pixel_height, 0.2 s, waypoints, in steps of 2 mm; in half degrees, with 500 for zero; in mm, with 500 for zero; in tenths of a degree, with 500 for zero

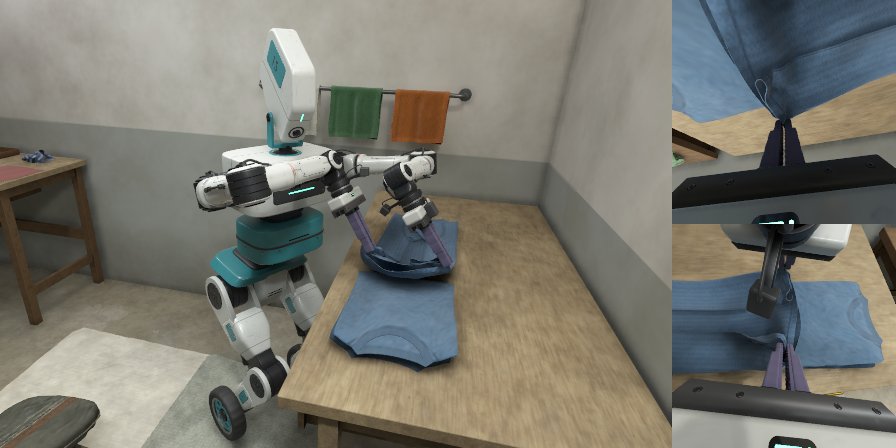R 111 504 1069, 48 84 -26, -43 -3 -90, 6. L 309 506 1000, 54 80 -28, 40 4 91, 4. Base. Camera 1432, 1 38 93, 100 -3 0

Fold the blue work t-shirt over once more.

R366253463496500501499 L445268462496505500498 B500500500
